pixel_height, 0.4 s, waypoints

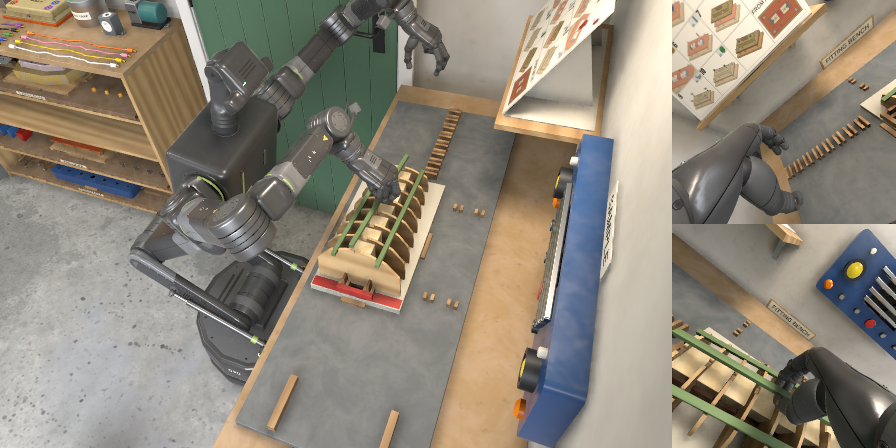R 39 900 846, 3 100 0, 93 -2 -37, 5, tips 16 37 123, 23 58 125, 6 57 124, -10 42 56, -22 42 51. L 175 829 1245, 0 100 4, -93 -2 37, 62, tips 15 -8 124, 24 -85 126, 7 -85 126, -10 -40 66, -21 -39 59. Base. Camera 1071, -6 76 65, 100 8 0

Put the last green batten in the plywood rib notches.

R381198154500499500495t501511497i499495498m500494497r500500500l501499500 L423066242500500500501t500500500i500500500m500500500r500500499l500500500 B500500500
